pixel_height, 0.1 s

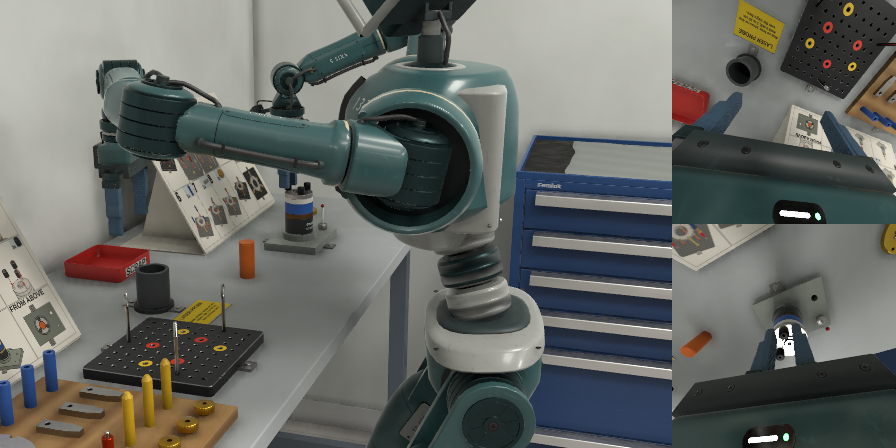R -96 436 1802, 0 100 1, 43 -1 90, 22. L -317 383 1343, 0 100 0, -10 0 -99, 110. Base. Camera 570, 0 28 96, 100 -1 0

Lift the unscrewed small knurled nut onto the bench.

R287180135500556500500
